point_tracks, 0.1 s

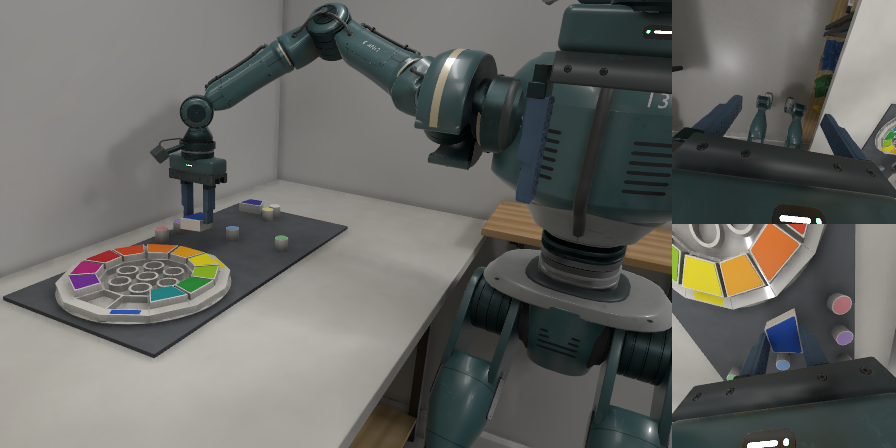R -281 -18 1082, -6 96 29, -88 -19 43, 41. L 191 -15 358, -7 94 32, -85 -23 48, 110. Base. Camera 1215, 7 -94 -32
0: (196.8, 156.0, 1.047)
1: (209.0, 217.1, 1.068)
2: (186.0, 211.6, 1.095)
10: (667.2, 9.6, 0.319)
11: (520.8, 182.4, 0.388)
12: (735.3, 222.3, 0.327)
base: (0.000, 0.000, 0.000)

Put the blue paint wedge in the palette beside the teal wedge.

0: (187.0, 160.7, 1.005)
1: (200.5, 222.8, 1.034)
2: (175.1, 220.4, 1.040)
10: (667.5, 9.4, 0.319)
11: (520.9, 182.2, 0.388)
12: (735.4, 222.2, 0.327)
